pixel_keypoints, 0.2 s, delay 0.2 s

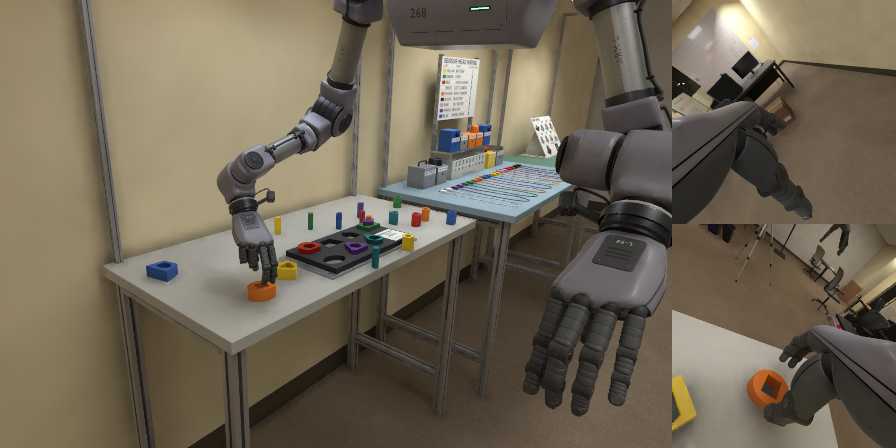R -169 109 1049, -1 95 31, 50 27 -82, 63, tips 15 8 124, 24 86 125, 5 87 125, -11 40 66, -27 37 59. L 228 140 449, -7 98 19, 75 -8 66, 96, tips 15 12 123, 26 -105 124, 5 -106 125, -16 -106 122, -40 -102 103. Base. Camera 1340, 2 -95 -31

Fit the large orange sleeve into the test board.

R424500503419563505432585499t500500500i500500500m500500500r500500500l500500500 L754535500 B500500500
